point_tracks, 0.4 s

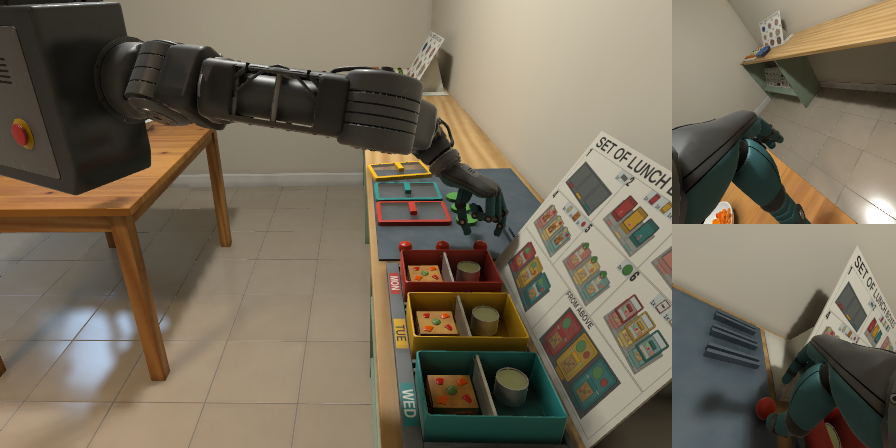R 290 10 945, 13 96 25, 84 3 -55, 28, tips 15 17 124, 15 76 125, 6 44 74, -10 41 65. L -625 -346 1316, 3 90 44, -49 40 -77, 96, tips 15 12 123, 21 -106 124, 4 -106 125, -13 -107 122. Base. Camera 495, -3 -90 -44
0: (478.1, 168.5, 0.914)
1: (469.4, 227.8, 0.958)
2: (493.4, 228.8, 0.932)
3: (0.015, 0.017, 0.124)
4: (0.015, 0.076, 0.125)
5: (0.006, 0.044, 0.074)
6: (-0.010, 0.041, 0.065)
10: (97.9, 51.7, 1.263)
11: (90.0, 101.8, 1.271)
12: (126.2, 93.6, 1.361)
13: (0.015, 0.012, 0.123)
14: (0.021, -0.106, 0.124)
15: (0.004, -0.106, 0.125)
16: (-0.013, -0.107, 0.122)
base: (0.000, 0.000, 0.000)

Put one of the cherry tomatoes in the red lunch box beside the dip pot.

0: (477.4, 173.1, 0.919)
1: (470.7, 232.1, 0.960)
2: (490.6, 232.9, 0.938)
3: (0.015, 0.024, 0.123)
4: (0.015, 0.070, 0.124)
5: (0.006, 0.044, 0.072)
10: (97.9, 51.6, 1.263)
11: (90.0, 101.8, 1.271)
12: (126.1, 93.5, 1.361)
